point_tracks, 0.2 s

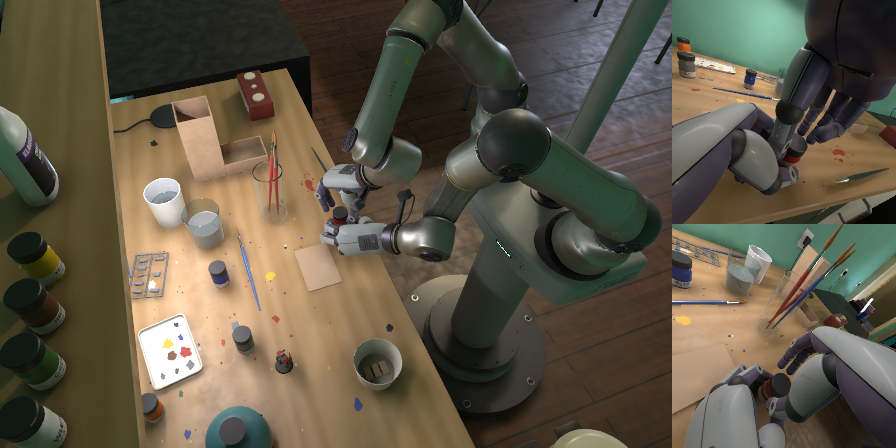R 7 -28 1076, 0 62 78, -77 -51 40, 46, tips 17 20 137, 25 83 138, 5 82 137, -11 31 88. L 10 -2 1107, -31 -24 92, 93 -29 24, 25, tips 17 -29 136, 24 -70 137, 6 -72 138, -11 -28 70. Camera 1690, 0 -62 -79
0: (338.7, 172.5, 0.982)
1: (349.8, 217.8, 1.063)
2: (327.0, 203.1, 1.090)
3: (0.017, 0.020, 0.137)
4: (0.025, 0.083, 0.138)
5: (0.005, 0.082, 0.137)
6: (-0.011, 0.031, 0.088)
10: (357.8, 236.0, 0.997)
11: (348.3, 219.2, 1.113)
12: (330.0, 224.9, 1.102)
13: (0.017, -0.029, 0.136)
14: (0.024, -0.070, 0.137)
15: (0.006, -0.072, 0.138)
16: (-0.011, -0.028, 0.070)

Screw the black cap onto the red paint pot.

0: (339.1, 172.8, 0.982)
1: (352.8, 214.2, 1.070)
2: (324.8, 207.2, 1.082)
3: (0.017, 0.021, 0.137)
5: (0.005, 0.083, 0.137)
10: (357.6, 236.5, 1.000)
11: (345.4, 220.6, 1.114)
12: (333.1, 224.5, 1.106)
13: (0.019, -0.059, 0.126)
14: (0.023, -0.056, 0.132)
15: (0.005, -0.057, 0.132)
